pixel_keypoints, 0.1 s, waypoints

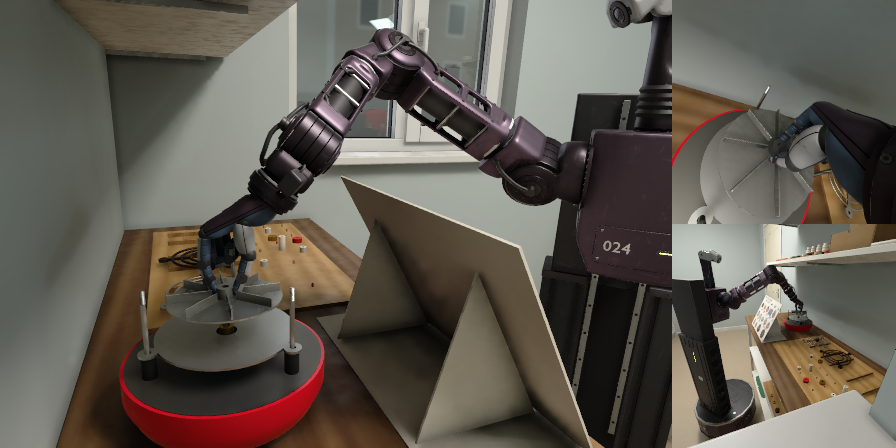R -136 76 539, -4 99 9, -100 -4 6, 7, tips 12 26 105, 13 53 105, 6 38 53, -9 35 47, -18 35 43. Base. Camera 375, 2 -97 -25

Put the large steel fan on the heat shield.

R391453505396598503381597502t502521493i503481493m500500500r500500500l501499501 B500500500
